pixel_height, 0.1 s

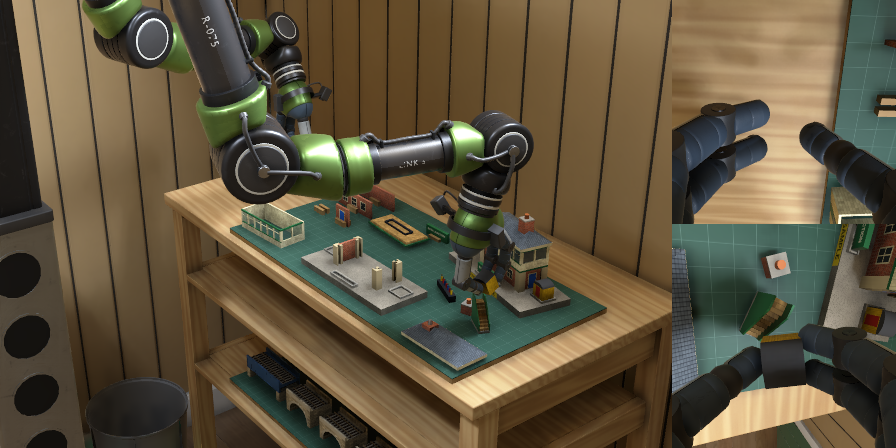R 212 757 1370, 19 92 35, 68 -38 63, 18, tips 0 -18 145, 12 17 147, -12 17 146. L -89 771 1898, 0 100 0, 53 0 -85, 18, tips 0 18 145, 12 -17 147, -12 -17 147. Base. Camera 862, -1 44 90, 100 1 0

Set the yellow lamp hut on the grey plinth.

R472271108485456498485t500506498i500496498m500496499 L295155092500500500499t500499500i500500500m500500500 B500500500
